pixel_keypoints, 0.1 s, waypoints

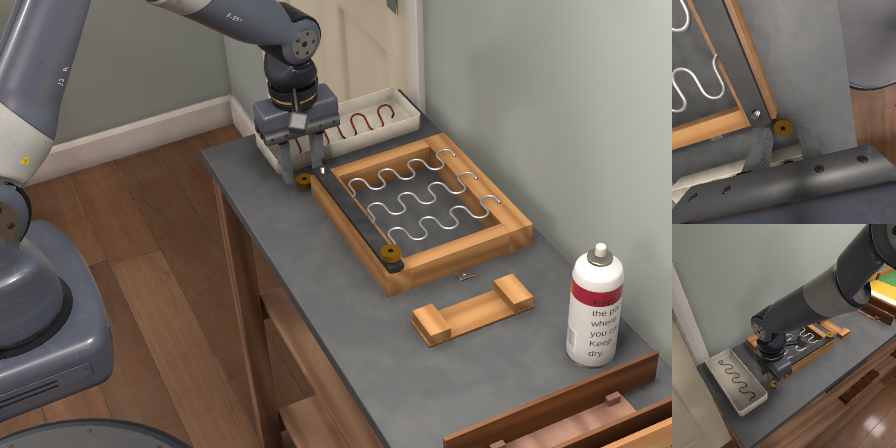R -48 -78 1617, 7 77 63, -92 30 -26, 35. Camera 985, -7 -77 -63

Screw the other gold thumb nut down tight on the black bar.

R459324504484419504449435504
